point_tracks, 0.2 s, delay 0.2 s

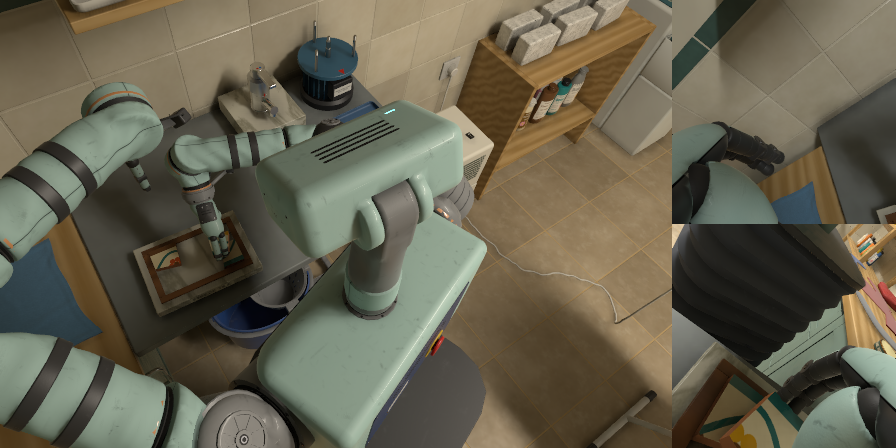R -253 40 1080, -4 55 84, 34 79 -51, 51, tips 13 6 105, 17 69 105, 4 69 105. L -328 -85 766, -5 53 84, 80 53 -29, 81, tips 13 10 103, 18 -89 104, 3 -90 105. Base. Camera 1016, 5 -53 -84
0: (208.9, 210.1, 0.979)
1: (215.1, 228.5, 1.098)
2: (222.2, 255.0, 1.062)
3: (0.013, 0.006, 0.105)
4: (0.017, 0.069, 0.105)
5: (0.004, 0.069, 0.105)
10: (93.9, 111.6, 0.665)
11: (144.4, 184.5, 0.751)
12: (100.5, 151.9, 0.780)
13: (0.013, 0.010, 0.103)
14: (0.018, -0.089, 0.104)
15: (0.003, -0.090, 0.105)
base: (0.000, 0.000, 0.000)

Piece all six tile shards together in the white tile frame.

0: (199.3, 224.1, 0.973)
1: (204.9, 244.7, 1.086)
2: (214.4, 264.7, 1.060)
3: (0.014, 0.020, 0.104)
4: (0.018, 0.061, 0.105)
5: (0.004, 0.064, 0.104)
10: (94.1, 111.9, 0.664)
11: (144.5, 184.8, 0.751)
12: (100.6, 152.2, 0.780)
